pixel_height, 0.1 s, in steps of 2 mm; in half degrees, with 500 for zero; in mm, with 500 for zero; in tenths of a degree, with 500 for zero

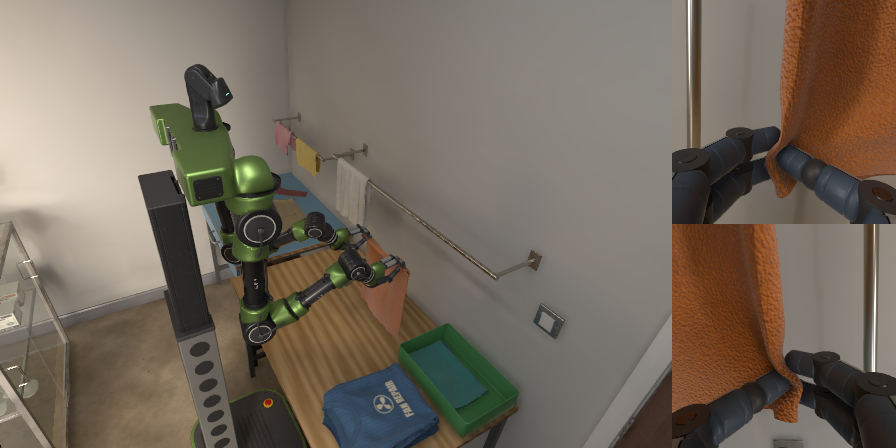R 245 870 1094, 81 14 57, 12 -99 7, 0, tips 0 -5 140, 12 9 145, -12 9 145. L 142 875 1280, 92 14 37, -12 99 -7, 0, tips 0 4 139, 12 -10 144, -12 -9 144. Base. Camera 1349, 1 54 84, 100 -3 0

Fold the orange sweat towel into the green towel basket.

R399266239500500500500t500521487i500479488m500478489 L366237237500500500500t500481488i500520490m500520490 B511469500
